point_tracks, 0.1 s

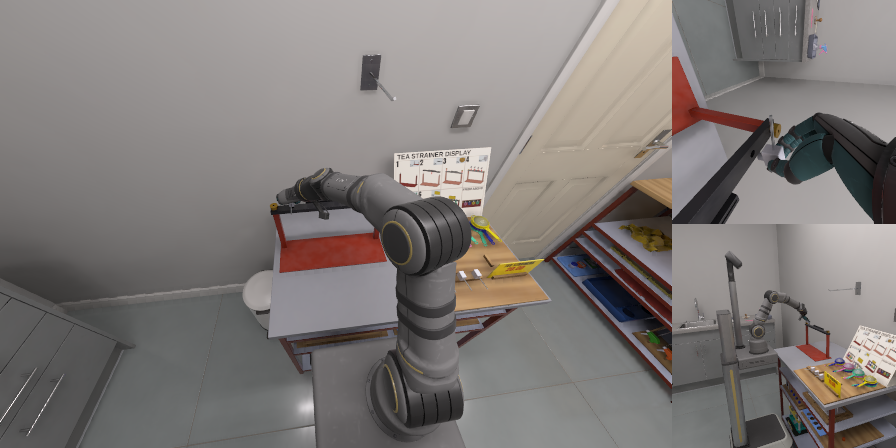R -147 -77 725, -11 -2 99, -99 10 -10, 9, tips 14 28 104, 18 49 105, 6 50 105. Base. Head -8 47. Camera 1553, 0 -68 -73
0: (285.4, 195.3, 0.606)
1: (294.2, 198.7, 0.727)
2: (285.0, 199.5, 0.724)
3: (0.014, 0.028, 0.104)
4: (0.018, 0.049, 0.105)
5: (0.006, 0.050, 0.105)
base: (0.000, 0.000, 0.000)
head: (-0.139, 0.821)

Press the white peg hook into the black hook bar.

0: (285.4, 196.8, 0.606)
1: (292.6, 199.2, 0.726)
2: (286.4, 199.8, 0.724)
3: (0.018, 0.064, 0.082)
4: (0.016, 0.024, 0.091)
5: (0.004, 0.036, 0.098)
